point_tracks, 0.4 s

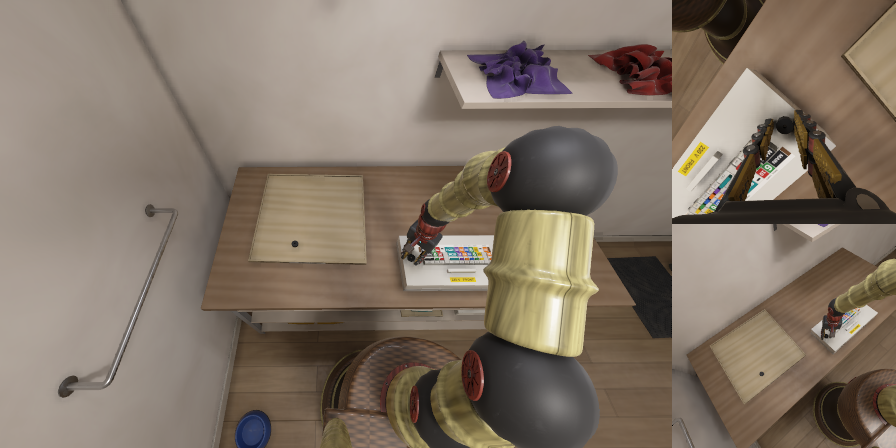R 275 118 938, 0 55 84, -70 -60 39, 34. Base. Camera 1759, 0 -54 -84
0: (420.4, 239.4, 0.838)
1: (417.4, 260.7, 0.928)
2: (405.2, 251.0, 0.949)
base: (0.000, 0.000, 0.000)

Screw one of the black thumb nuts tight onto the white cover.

0: (420.3, 239.4, 0.838)
1: (418.6, 254.9, 0.940)
2: (404.0, 256.7, 0.937)
